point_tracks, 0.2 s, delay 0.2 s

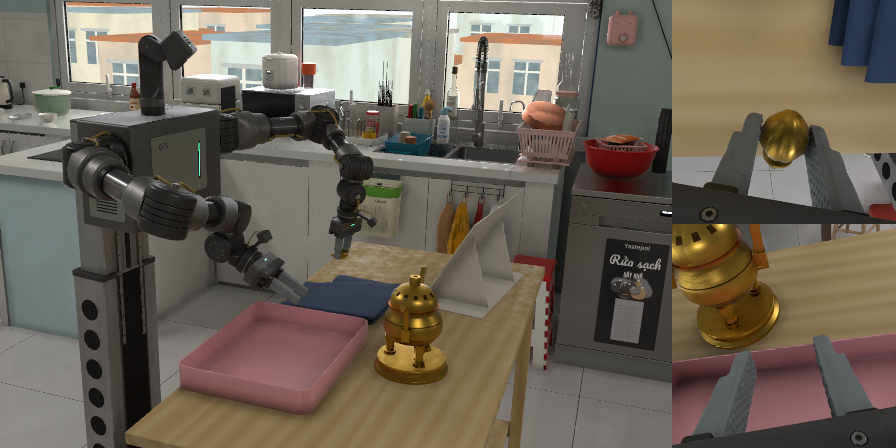R -86 161 1747, 82 56 -10, -28 24 -93, 44. L 17 93 2415, -14 92 35, -59 21 -78, 33. Base. Camera 842, 2 -96 -28
0: (254.6, 263.9, 1.759)
1: (301.9, 288.9, 1.776)
2: (292.8, 298.2, 1.717)
10: (346.1, 217.3, 2.372)
11: (335.6, 254.6, 2.394)
12: (345.4, 250.6, 2.435)
base: (0.000, 0.000, 0.000)

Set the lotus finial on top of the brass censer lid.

0: (254.7, 264.1, 1.758)
1: (302.0, 289.2, 1.776)
2: (292.9, 298.5, 1.717)
10: (349.8, 212.6, 2.285)
11: (347.2, 252.2, 2.303)
12: (351.3, 250.9, 2.318)
